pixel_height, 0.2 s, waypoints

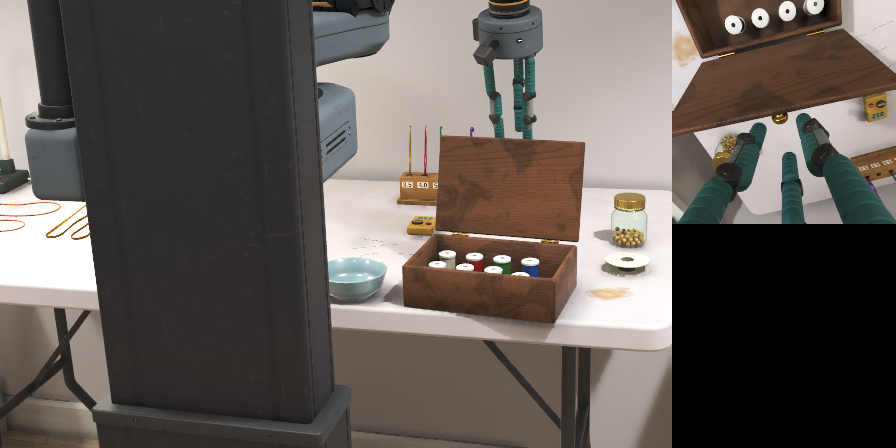R 272 445 1799, 7 99 16, -99 8 -11, 38. Base. Camera 679, -2 31 95, 100 5 0

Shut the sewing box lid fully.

R514136223499500500500 B500500500
